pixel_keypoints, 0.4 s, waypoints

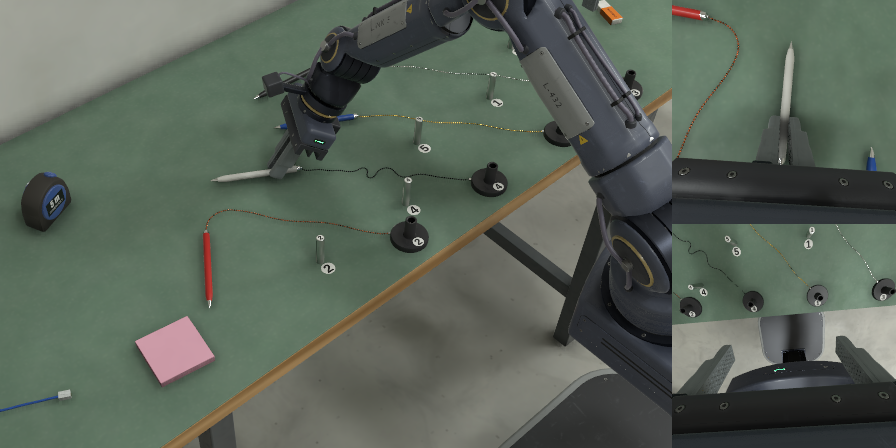R 305 -278 1270, -2 67 74, 75 -48 45, 110. L -89 -88 1435, -50 66 57, -22 -73 65, 9. Camera 1028, 2 -67 -74

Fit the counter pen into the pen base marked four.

R743106500692219500754164500 L499244426492337443496352447
